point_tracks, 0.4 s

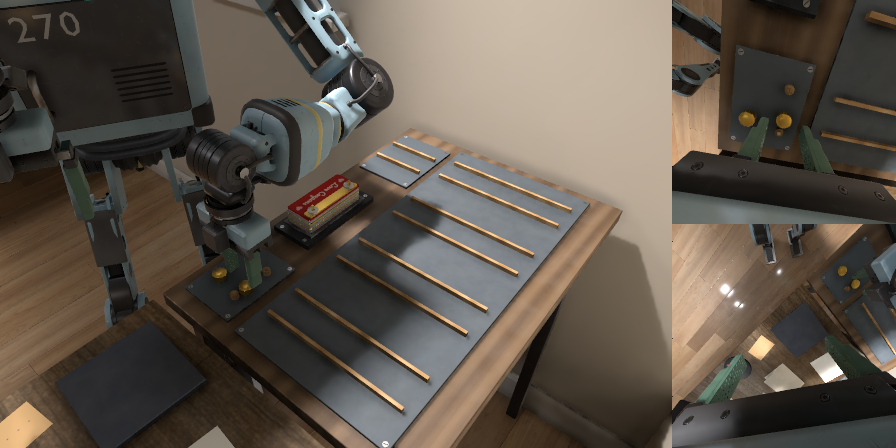R -352 -7 596, 2 77 64, 95 -22 24, 110. L -147 75 820, 2 76 65, 75 42 -51, 43. Base. Camera 627, -2 -77 -64
0: (-17.5, 124.4, 0.519)
1: (-33.0, 229.4, 0.580)
2: (89.6, 205.0, 0.611)
10: (230.8, 211.2, 0.743)
11: (255.6, 279.3, 0.804)
12: (229.4, 260.9, 0.837)
base: (0.000, 0.000, 0.000)

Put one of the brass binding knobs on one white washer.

10: (233.4, 224.4, 0.759)
11: (255.6, 288.8, 0.823)
12: (233.5, 273.0, 0.850)
